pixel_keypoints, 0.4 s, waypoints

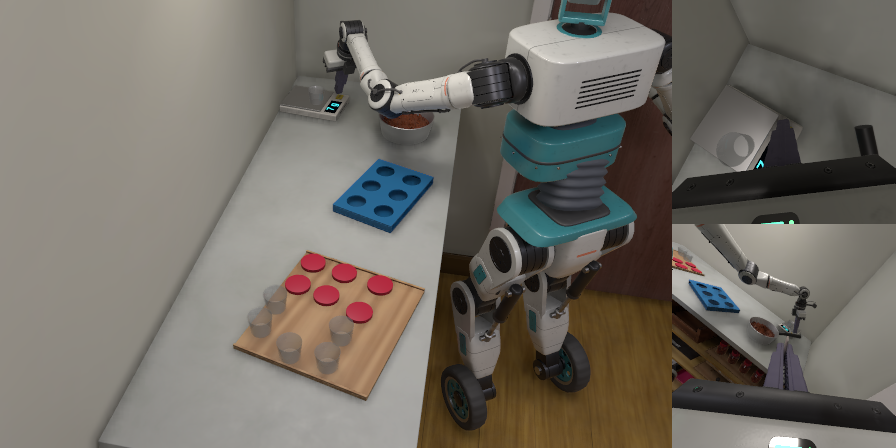R 570 -497 1996, -97 19 13, -11 -88 46, 3. L 9 -433 2181, -15 46 88, 94 -21 26, 0. Base. Camera 1091, 1 -78 -63

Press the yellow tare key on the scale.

R734232500693249501691243499 L508262501505298501499300501 B500500500
